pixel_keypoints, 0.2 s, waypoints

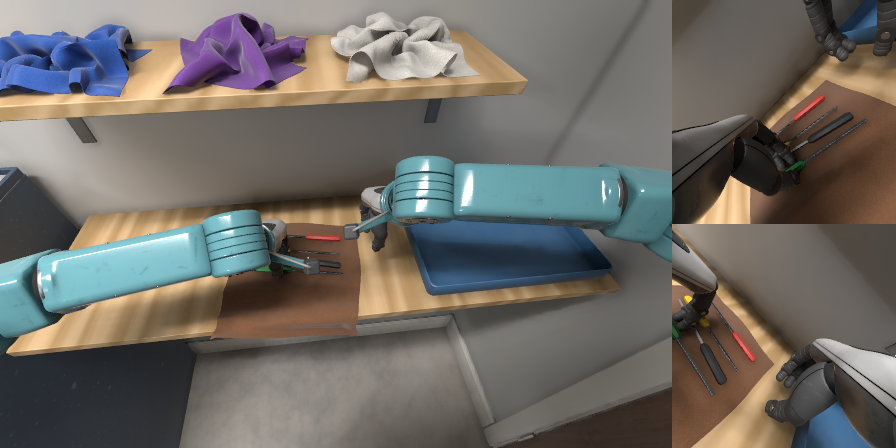R 68 21 561, 0 68 74, -18 -72 67, 30, tips 15 24 124, 21 69 125, 4 70 125. L -105 77 569, 0 67 74, 4 74 -67, 12, tips 14 -31 125, 22 -57 126, 4 -60 125. Base. Camera 490, 0 -67 -74

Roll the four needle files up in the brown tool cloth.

R542441500539534497531500503t500500500i500500500m500501500 L433495500443575493444545506t500504500i500491500m500495500 B500499500
